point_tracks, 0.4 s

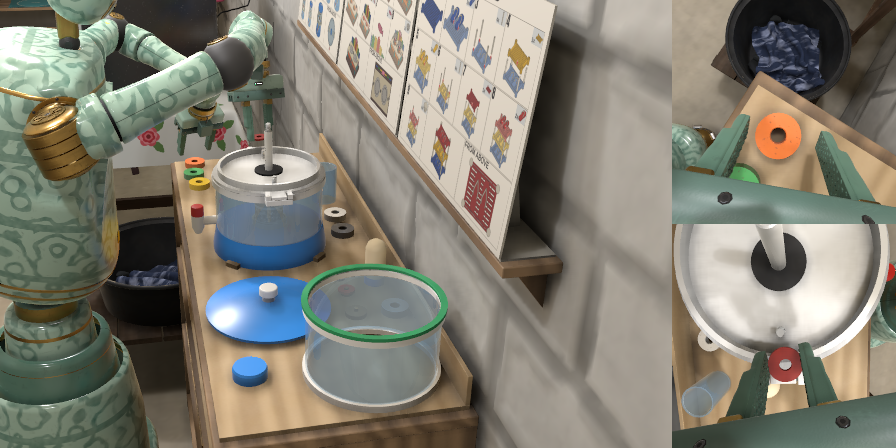R -161 -189 1821, 7 98 20, -92 15 -37, 29. L -359 -195 2192, -24 66 71, 84 -22 49, 64. Base. Camera 848, 2 -90 -44
0: (253.5, 75.9, 1.797)
1: (269.7, 132.2, 1.830)
2: (247.7, 134.7, 1.812)
10: (199.9, 110.7, 2.106)
11: (208.8, 143.2, 2.212)
12: (178.1, 149.1, 2.171)
base: (0.000, 0.000, 0.000)

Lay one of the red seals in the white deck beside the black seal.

0: (254.3, 76.9, 1.794)
1: (269.7, 133.4, 1.827)
2: (249.4, 135.7, 1.811)
